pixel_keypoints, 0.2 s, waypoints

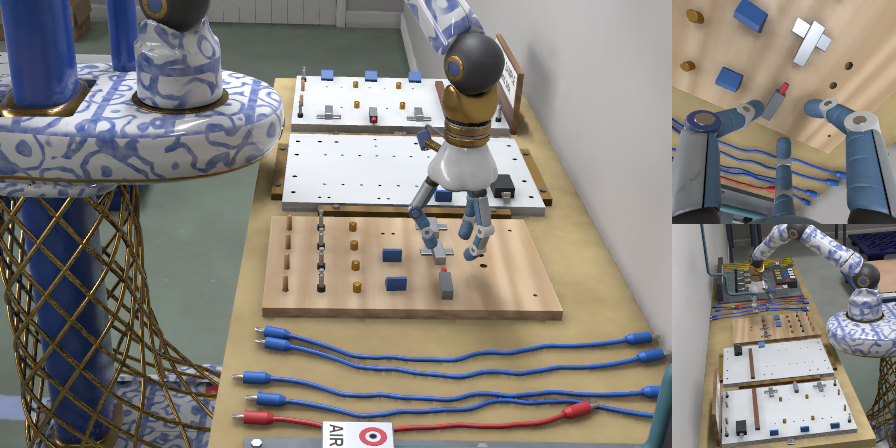R 164 22 1241, -3 88 47, 100 2 2, 49, tips 0 -32 146, 28 17 147, -28 16 146. Base. Camera 681, 2 -88 -47

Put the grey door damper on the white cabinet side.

R626420492591538492644540492i500500500m500500500 B500500500
